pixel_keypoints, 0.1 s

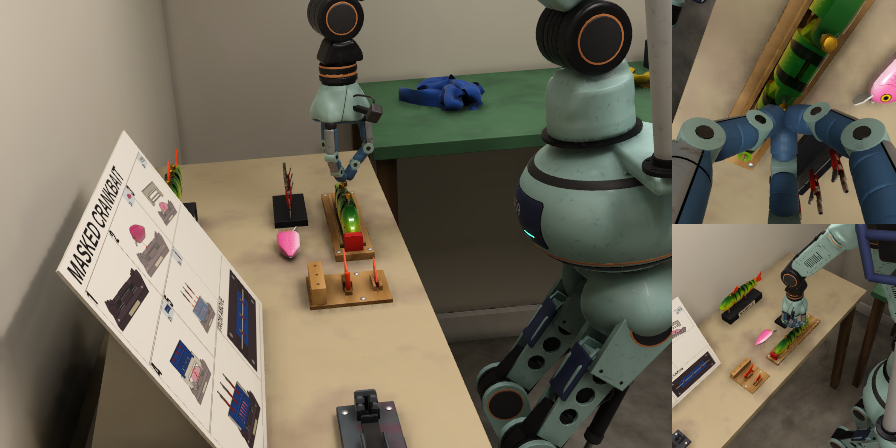R 12 -84 1432, 5 92 38, -99 9 -7, 0, tips 0 -7 146, 7 4 146, -7 4 146. Base. Camera 1398, -6 -92 -38

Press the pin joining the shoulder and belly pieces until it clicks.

R504331505514436505501438505t500504498i497499498m503498498 B500500500
